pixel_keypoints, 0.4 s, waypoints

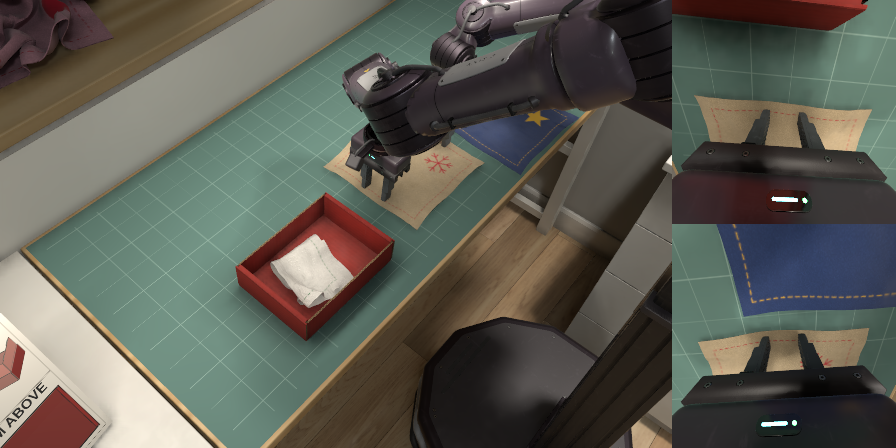R 215 -191 1377, -2 61 79, 75 53 -39, 40. L 80 -72 1280, -3 62 79, -75 -54 39, 40. Base. Camera 979, 3 -61 -79

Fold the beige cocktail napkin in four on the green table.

R607303502590359500608376503 L544383502530437500549456503 B500500500
